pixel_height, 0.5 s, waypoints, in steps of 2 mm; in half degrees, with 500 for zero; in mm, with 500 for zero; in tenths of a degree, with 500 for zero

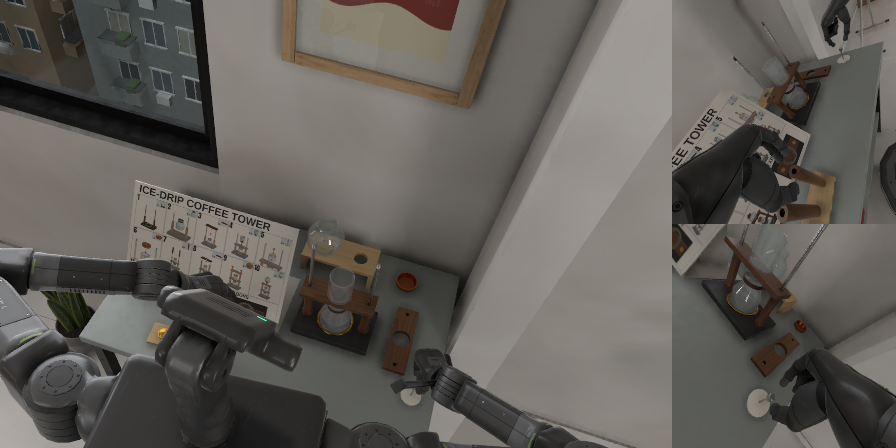R 295 1206 563, 0 100 1, -4 -1 100, 15, tips 15 26 125, 15 67 126, 6 44 74, -10 40 66, -21 39 59. L -173 1124 661, 0 100 1, -84 0 -54, 36, tips 15 -21 124, 24 -72 125, 6 -72 125, -10 -40 66, -21 -39 60. Base. Camera 2037, 7 76 64, 100 -9 0

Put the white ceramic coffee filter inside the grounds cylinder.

R415384402499500500495t500503500i500498500m500500500r500499500l500500500 L213314456500500500501t500500500i500500500m500501500r500500500l500499500 B500500500
